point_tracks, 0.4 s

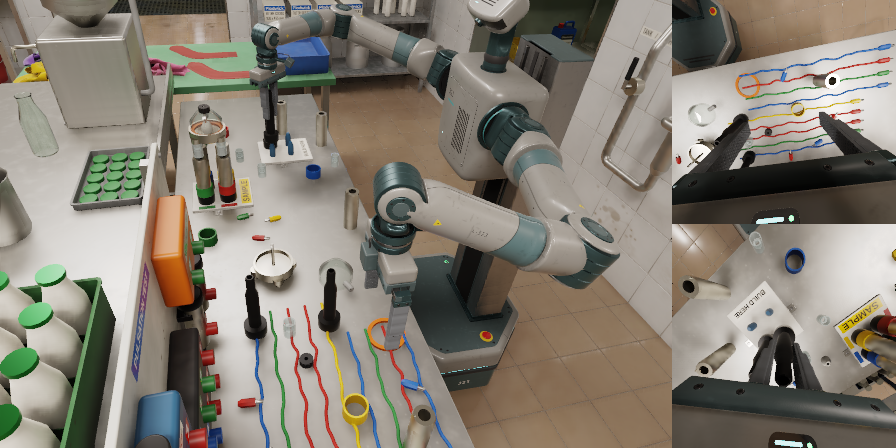R -228 -383 1566, -4 77 64, -56 51 -65, 29. L 81 155 807, -3 77 64, 19 63 -75, 128. Base. Camera 888, 4 -77 -64
0: (267.3, 79.0, 1.489)
1: (273.8, 110.3, 1.581)
2: (264.6, 115.2, 1.550)
10: (387.2, 261.7, 0.730)
11: (391.8, 344.1, 0.751)
12: (369.7, 279.7, 0.863)
base: (0.000, 0.000, 0.000)

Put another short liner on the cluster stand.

0: (268.0, 82.8, 1.496)
1: (273.9, 114.0, 1.587)
2: (265.9, 118.3, 1.559)
